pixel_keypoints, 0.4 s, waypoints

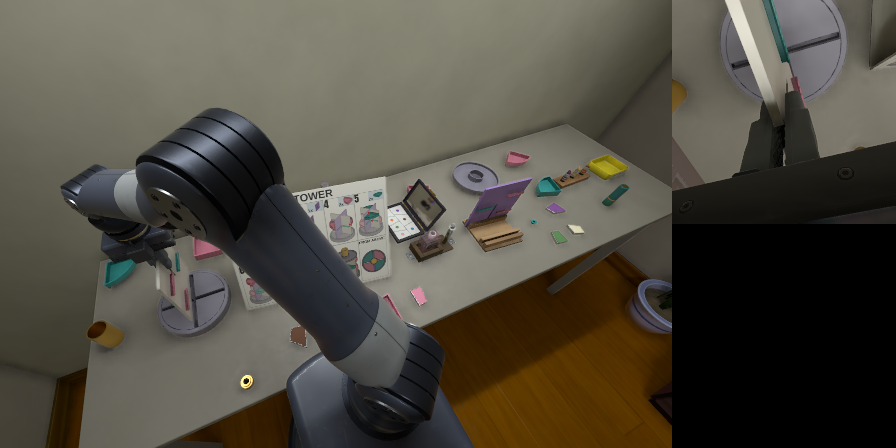R -383 88 630, -1 62 78, 92 -29 25, 6. Base. Camera 760, 0 -62 -78

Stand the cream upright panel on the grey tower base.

R304524536327571533337567530
